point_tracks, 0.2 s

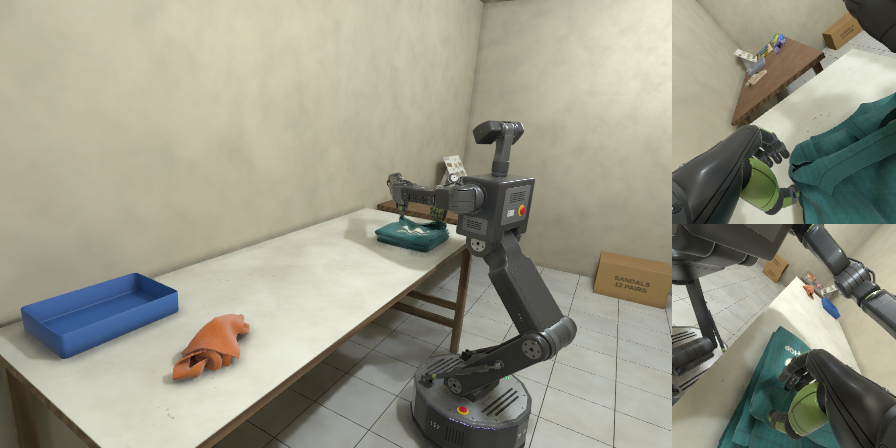R 546 -27 2122, -11 97 20, -59 9 -80, 40, tips 15 19 124, 21 74 125, 4 74 125, -12 75 122, -27 77 110. L 362 -69 2233, -2 94 33, -47 29 -83, 39, tips 14 -20 124, 21 -74 125, 4 -74 125, -13 -75 121, -28 -77 109. Base. Camera 1438, 5 -96 -27
0: (444.5, 194.9, 2.098)
1: (442.8, 217.3, 2.146)
2: (438.3, 218.3, 2.098)
3: (0.015, 0.019, 0.124)
4: (0.021, 0.074, 0.125)
5: (0.004, 0.074, 0.125)
6: (-0.012, 0.075, 0.122)
7: (-0.027, 0.077, 0.110)
10: (403.3, 189.0, 2.193)
11: (399.7, 211.8, 2.208)
12: (403.4, 209.0, 2.258)
13: (0.014, -0.020, 0.124)
14: (0.021, -0.074, 0.125)
15: (0.004, -0.074, 0.125)
16: (-0.013, -0.075, 0.121)
17: (-0.028, -0.077, 0.109)
base: (0.000, 0.000, 0.000)

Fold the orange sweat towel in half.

0: (442.9, 192.9, 2.083)
1: (442.1, 215.0, 2.137)
2: (437.4, 216.8, 2.090)
10: (402.4, 187.2, 2.177)
11: (399.4, 210.2, 2.199)
12: (403.1, 206.8, 2.247)
13: (0.015, -0.020, 0.124)
15: (0.004, -0.075, 0.125)
